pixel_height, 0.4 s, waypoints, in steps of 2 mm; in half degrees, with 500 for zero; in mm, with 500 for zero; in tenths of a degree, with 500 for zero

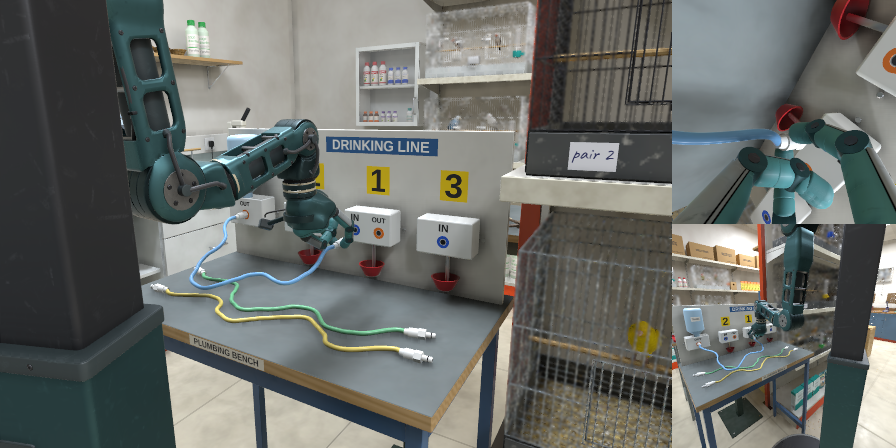R -4 266 906, 42 73 54, 44 -69 58, 23, tips 0 30 107, 12 7 151, -13 7 151. Base. Camera 1236, 0 24 97, 100 2 0

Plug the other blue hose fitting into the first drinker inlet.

R337240487500491501485i478487484m522487485 B500500500
